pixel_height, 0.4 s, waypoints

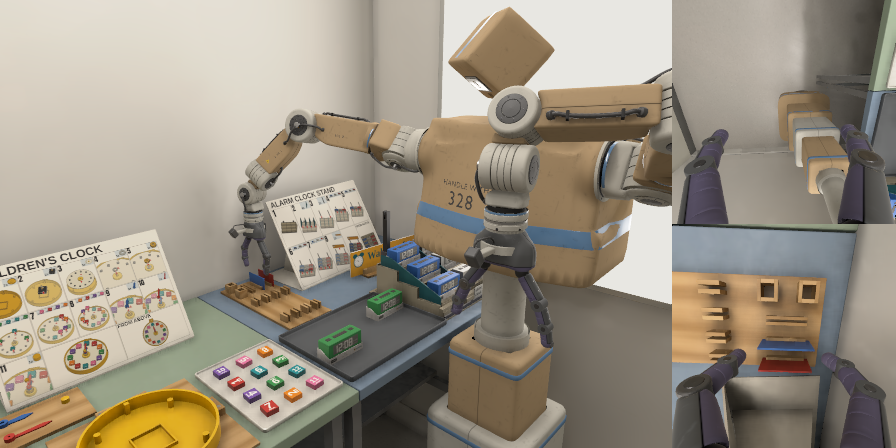R -269 557 1438, -3 100 -2, -69 0 73, 88, tips 0 -53 146, 0 52 147. L 235 363 675, 0 100 0, -69 0 73, 126, tips 0 75 146, 0 -74 147. Base. Camera 636, -1 29 96, 100 3 0

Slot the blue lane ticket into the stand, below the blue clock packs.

R256274049500499500501t500500500i500500500 L498320273 B500500500
